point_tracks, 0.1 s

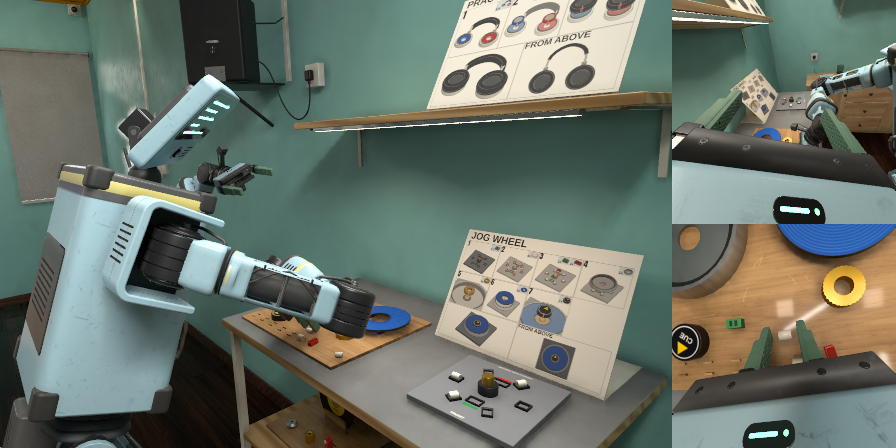R -71 275 1257, 43 73 54, 70 10 -70, 34. L -229 -120 1310, 76 15 -64, -61 51 -60, 110. Base. Camera 538, -5 -98 -19
0: (287.7, 295.7, 1.193)
1: (302.6, 321.6, 1.276)
2: (315.7, 326.7, 1.238)
10: (228.3, 176.7, 1.386)
11: (237.2, 191.4, 1.271)
12: (270.0, 170.3, 1.349)
base: (0.000, 0.000, 0.000)

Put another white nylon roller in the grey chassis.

0: (287.6, 295.6, 1.193)
1: (306.6, 323.1, 1.264)
2: (311.4, 325.0, 1.250)
10: (228.3, 176.8, 1.387)
11: (237.2, 191.4, 1.271)
12: (270.0, 170.3, 1.349)
